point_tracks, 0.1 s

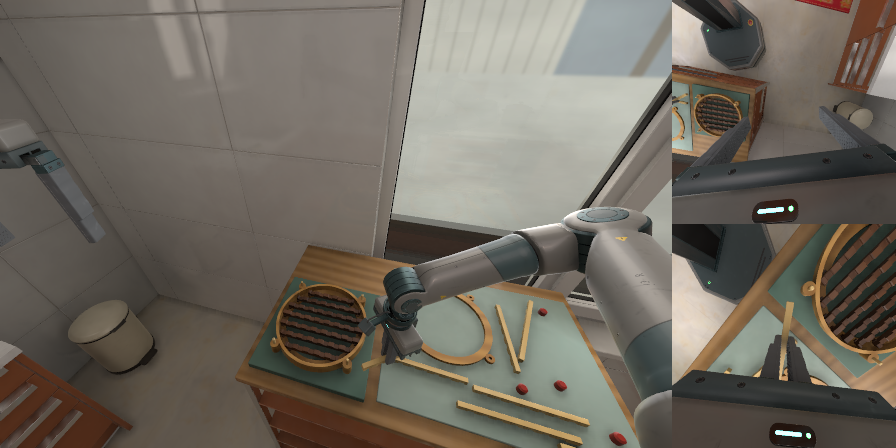R 134 337 632, 0 81 59, -33 -56 76, 11. L -453 17 386, 0 81 59, -100 4 -6, 128. Base. Camera 741, 0 -81 -59
0: (393.8, 328.3, 0.561)
1: (390.2, 360.2, 0.620)
2: (384.2, 348.6, 0.643)
10: (-18.8, 160.4, 0.315)
11: (-4.8, 235.8, 0.381)
12: (95.7, 231.7, 0.390)
base: (0.000, 0.000, 0.000)

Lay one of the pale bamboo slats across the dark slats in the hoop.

0: (385.9, 320.4, 0.570)
1: (382.8, 349.9, 0.634)
2: (377.8, 343.2, 0.649)
10: (-18.7, 160.4, 0.315)
11: (-4.7, 235.7, 0.382)
12: (95.8, 231.7, 0.390)
